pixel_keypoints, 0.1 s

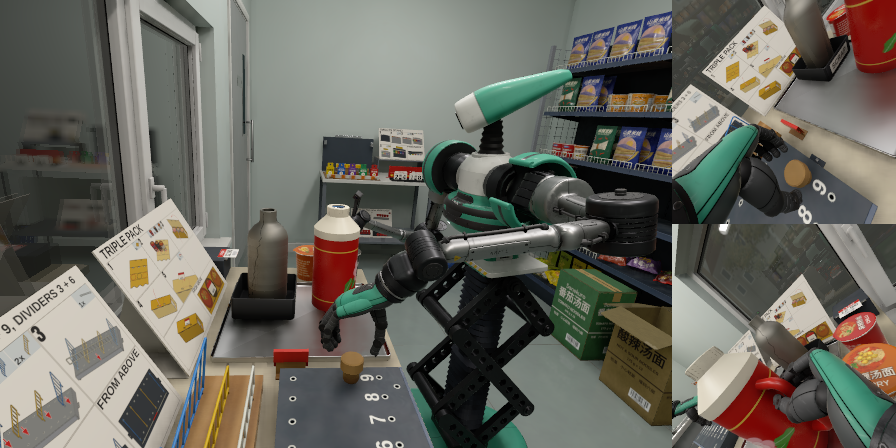R -6 51 1110, 8 41 -91, -99 -3 -10, 4, tips 15 38 124, 21 57 126, 4 56 125, -13 57 122, -27 59 109. L 34 215 679, -6 96 28, 93 15 -34, 57, tips 15 -11 124, 21 -83 125, 4 -83 125, -12 -84 122, -28 -85 109. Base. Camera 519, 6 -96 -28

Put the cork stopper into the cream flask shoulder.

R494499500502524500491524500t500500500i500500500m500500500r500500500l500500500 L522589502536688503499672500t501500500i500500500m500499500r500500500l500501500 B500500500
